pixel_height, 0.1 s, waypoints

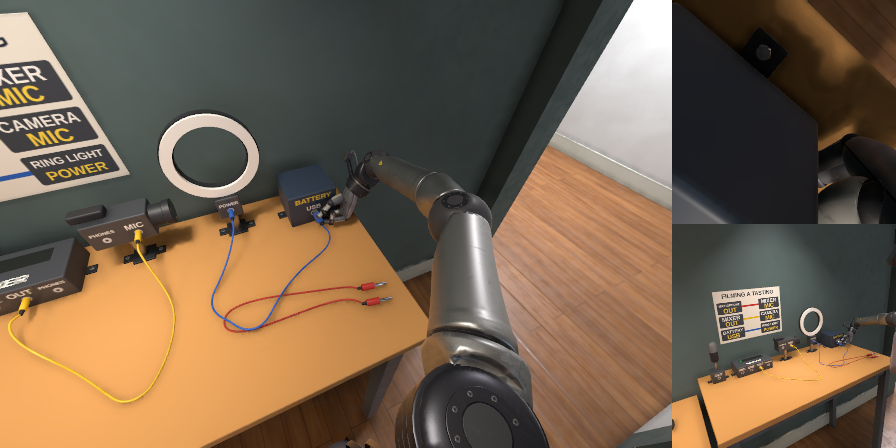R -48 515 540, -94 22 -25, 23 97 -4, 0, tips 1 37 101, 20 41 103, 5 52 107, -9 36 47. Base. Head -40 46. Camera 550, 0 71 70, 100 0 0

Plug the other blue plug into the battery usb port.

R317214037501506501500t516528485i498492496m498477487r500500500 B500500500 E502500
